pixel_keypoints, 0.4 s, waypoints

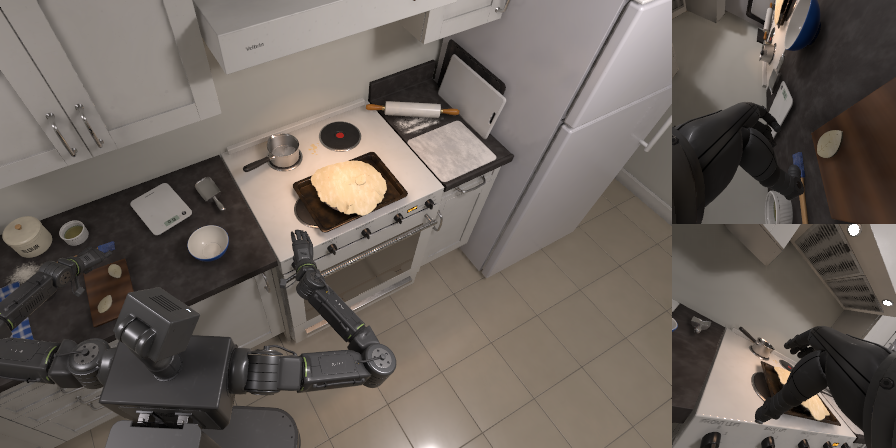R -135 80 1500, -22 -3 97, -9 -99 -6, 81, tips 13 -11 103, 18 89 104, 3 89 105, -11 90 102, -23 87 86. L -815 134 1560, -26 21 94, -69 65 -33, 35, tips 13 -7 93, 13 -72 94, 5 -37 62, -9 -34 55, -18 -33 50. Base. Camera 1465, 0 -58 -82

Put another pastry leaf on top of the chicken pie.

R464539500t500500500i500500500m500500500r500500500l500501499 L269545565271575552286557558t500500500i500500500m500500500r500500500l501500499 B500500500
